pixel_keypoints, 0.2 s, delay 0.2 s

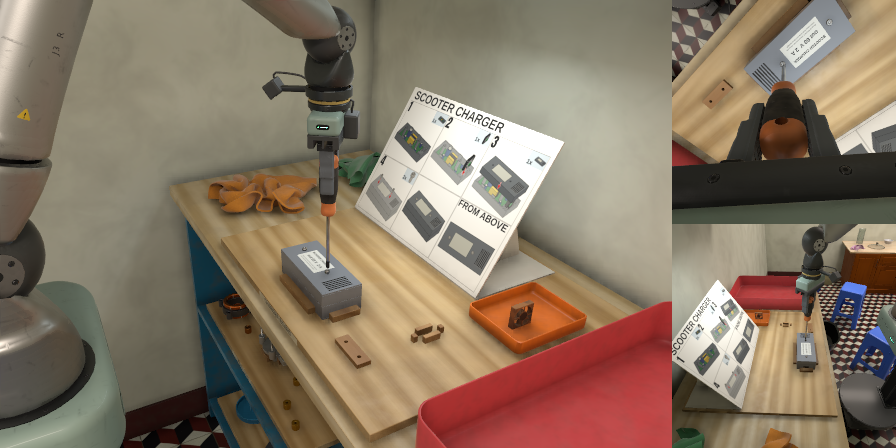R -10 -67 919, 0 89 45, 15 -45 88, 32. Camera 1391, 1 -89 -45

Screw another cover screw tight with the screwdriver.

R492324502501440512483429493
